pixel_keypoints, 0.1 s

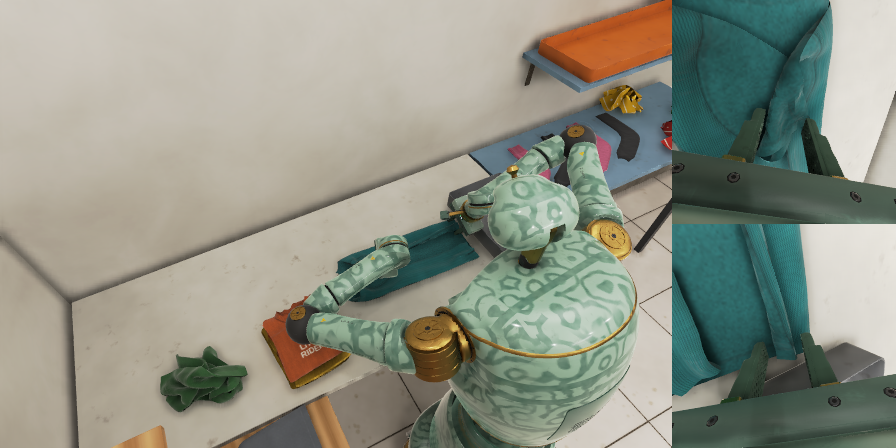R 384 5 1400, -11 32 94, -40 -88 25, 37. L 134 114 1315, -7 20 98, -11 -98 19, 41. Base. Camera 1914, -6 -66 -75

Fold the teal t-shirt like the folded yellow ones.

R633482492624516490614489494 L551544492542542493546571489 B500500500
